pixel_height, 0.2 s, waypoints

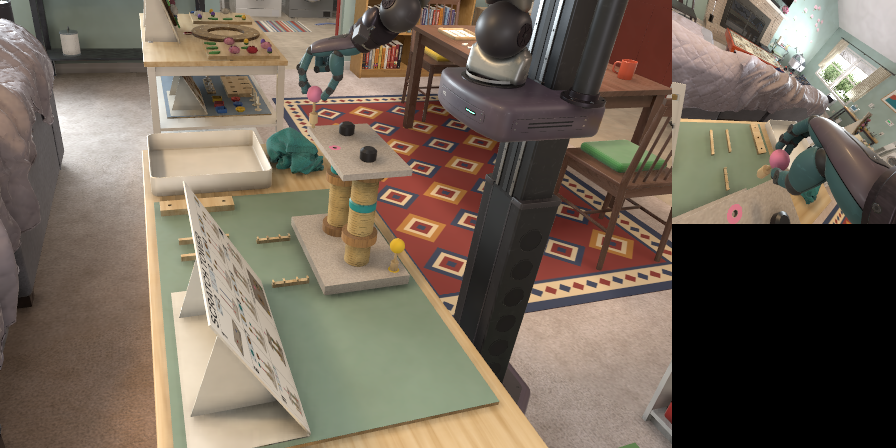R -15 364 1149, -20 98 8, -89 -22 39, 26, tips 15 25 124, 25 66 126, 6 67 125, -10 43 56, -22 42 51. Base. Camera 773, 4 51 86, 100 -8 0

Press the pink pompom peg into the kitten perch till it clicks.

R332099397501502499486t502519495i498490497m500493498r500500500l501499501 B499500500
